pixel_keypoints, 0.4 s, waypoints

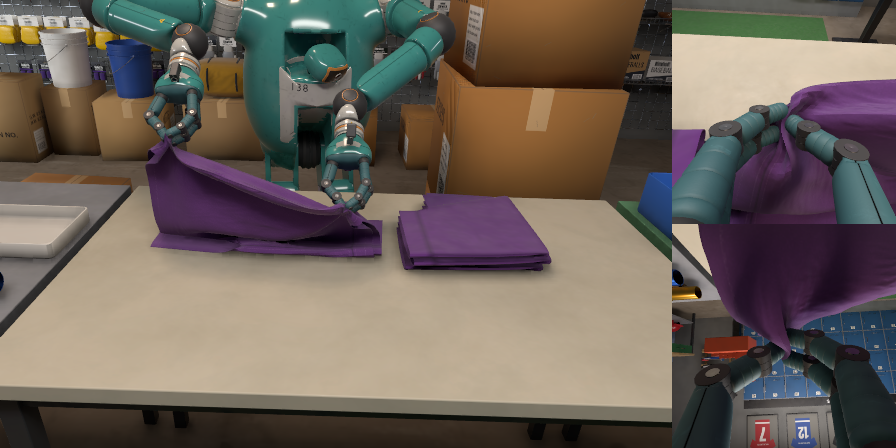R -300 -160 937, -3 88 -48, 100 3 -1, 0, tips 0 -7 142, 12 6 144, -12 5 144. L 20 -37 964, -4 88 -47, -100 -3 1, 0, tips 0 9 146, 12 -4 148, -12 -9 145. Base. Camera 533, 3 -89 -46

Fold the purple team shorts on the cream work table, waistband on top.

R342272479324347478335348478t500524485i500481491m500483491 L511376487t500484492i500516492m500506497 B500500500
